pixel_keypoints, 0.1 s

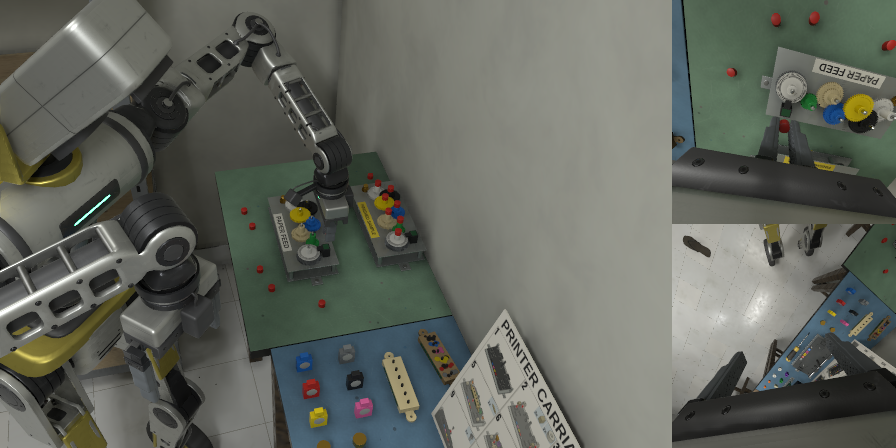R -185 155 815, -5 71 70, 47 -61 64, 110. L -15 17 1438, -4 71 70, -25 -69 68, 14. Base. Camera 1129, 5 -71 -70

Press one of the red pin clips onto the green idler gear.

R334595500 L481437515479494511481504518 B500500500
